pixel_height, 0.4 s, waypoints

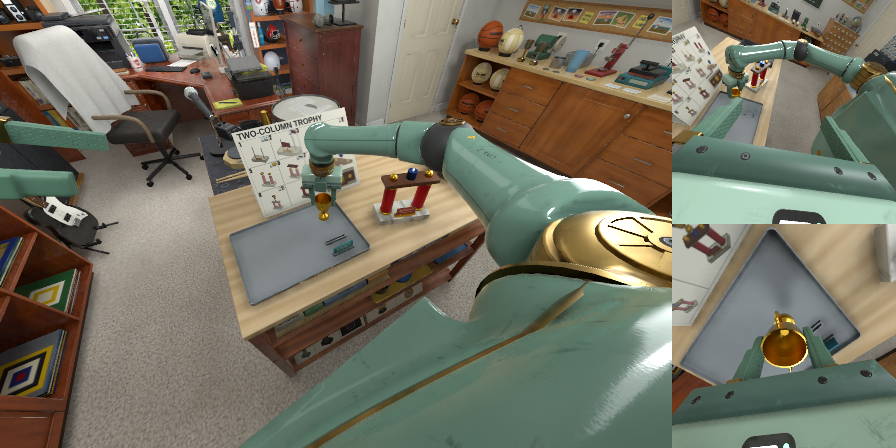R -40 491 520, -2 100 1, 100 2 -8, 52. L -268 131 203, 85 37 39, 47 -15 -87, 110. Camera 619, 0 76 65, 100 0 0

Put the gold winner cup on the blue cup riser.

R364173221498546500490 L077158487
